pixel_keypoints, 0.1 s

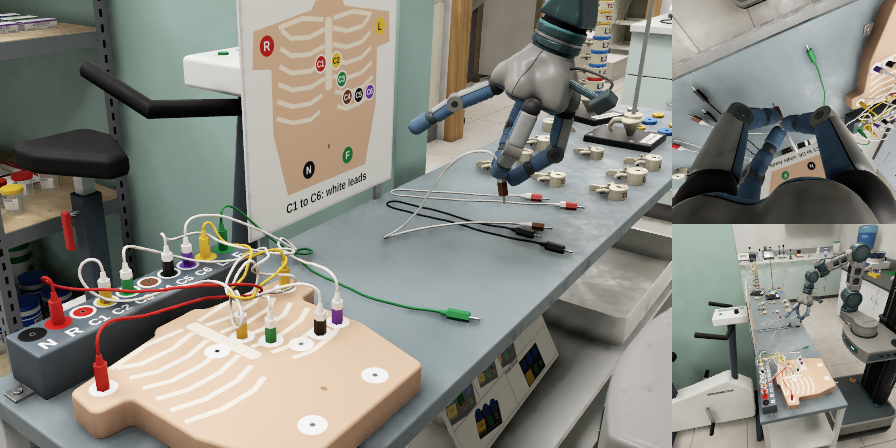R 212 -75 921, -30 84 45, -93 -37 7, 121, tips 0 -21 158, 10 0 153, 0 119 142, -10 0 154. Base. Camera 459, 0 -92 -39

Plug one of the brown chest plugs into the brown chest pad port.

R677292463686456468582391459t500500500i490500495r510500494 B500500500
